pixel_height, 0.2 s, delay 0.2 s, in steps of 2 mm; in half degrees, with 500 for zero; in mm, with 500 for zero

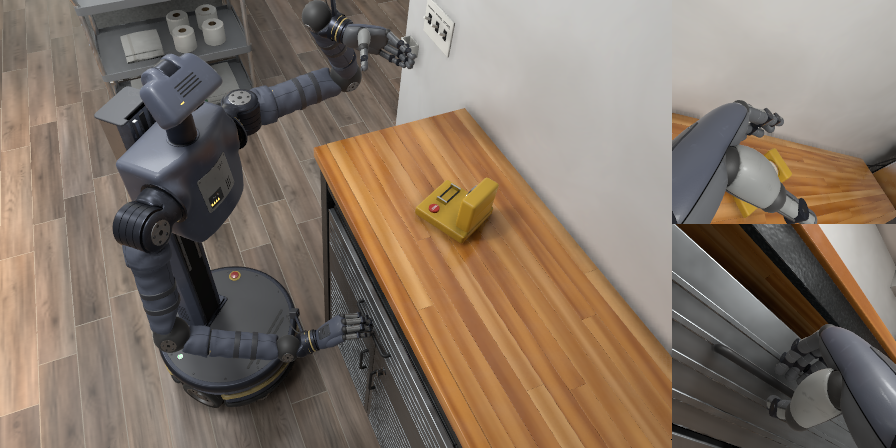R 81 1330 718, 93 34 16, 33 -94 6, 25, tips 15 27 124, 21 67 126, 4 67 125, -12 67 122, -27 70 109. L 119 720 1061, 34 20 -92, -94 -2 -35, 96, tips 15 12 123, 21 -106 124, 4 -106 125, -13 -107 122, -28 -104 102. Camera 2108, 0 78 63, 100 0 0

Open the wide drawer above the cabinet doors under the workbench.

R368325387500500500501t500500500i500499500m500500500r500500500l500500500 L387061694
